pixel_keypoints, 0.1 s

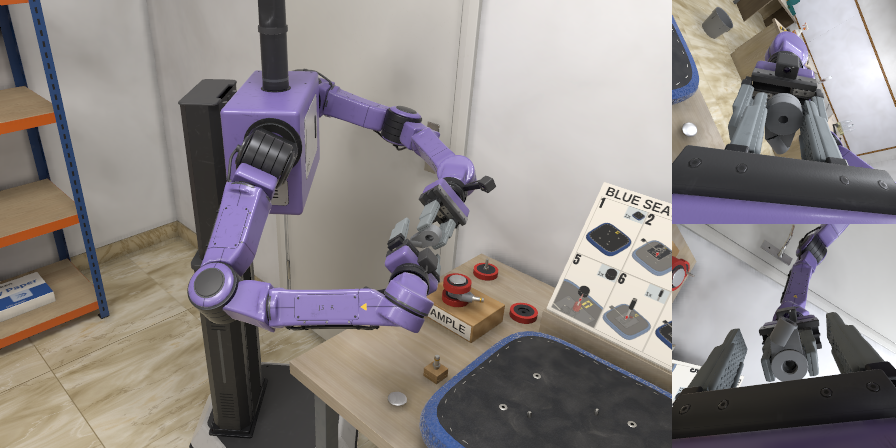R 157 38 1172, 22 -46 86, -64 -73 -23, 86. L 184 18 1160, -37 57 -73, -65 -72 -23, 37. Base. Camera 883, 0 -88 -47

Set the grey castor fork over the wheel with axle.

R574581490597562492562503493 L614454511592493515606518514 B500500500
